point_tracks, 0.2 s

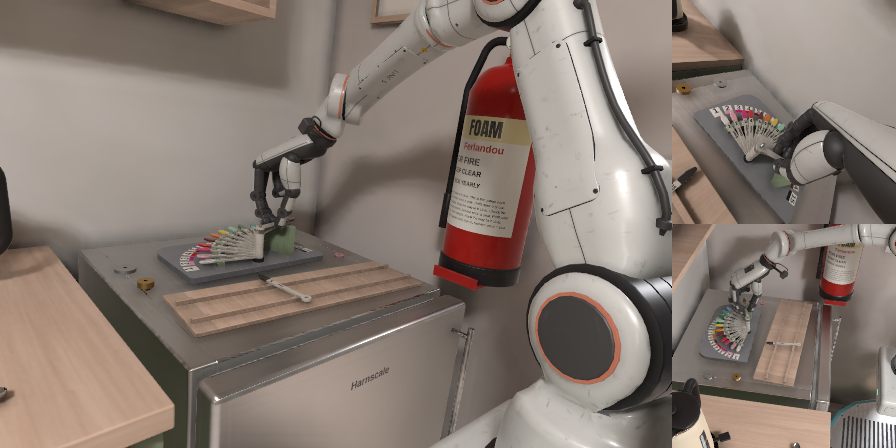R -131 -11 933, -11 97 24, -86 -21 46, 6, tips 21 53 177, 33 80 178, 9 80 177, -15 61 79, -31 59 72. Base. Camera 321, 11 -97 -24
0: (278.0, 161.1, 0.904)
1: (278.3, 218.9, 0.927)
2: (268.5, 216.3, 0.939)
3: (0.021, 0.053, 0.177)
4: (0.033, 0.080, 0.178)
5: (0.009, 0.080, 0.177)
6: (-0.015, 0.061, 0.079)
7: (-0.031, 0.059, 0.072)
base: (0.000, 0.000, 0.000)

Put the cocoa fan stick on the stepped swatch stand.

0: (278.0, 161.0, 0.904)
1: (278.7, 218.9, 0.926)
2: (268.2, 216.2, 0.939)
3: (0.022, 0.053, 0.177)
4: (0.033, 0.082, 0.178)
5: (0.009, 0.082, 0.177)
6: (-0.015, 0.062, 0.079)
7: (-0.031, 0.059, 0.073)
